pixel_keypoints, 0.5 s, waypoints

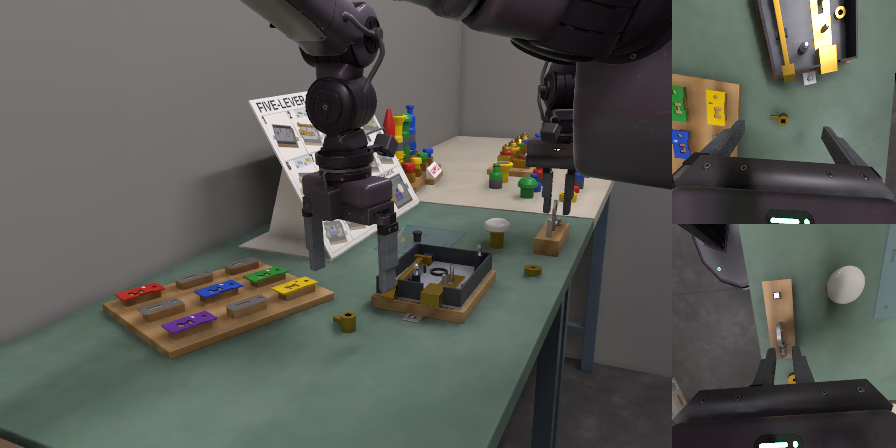R 398 -31 1135, 2 96 27, -89 -11 45, 22. L 18 58 795, 6 96 29, 71 16 -68, 110. Base. Camera 1208, -2 -96 -28

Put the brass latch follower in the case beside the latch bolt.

R723374500 L507427498549586494476550498 B500500500
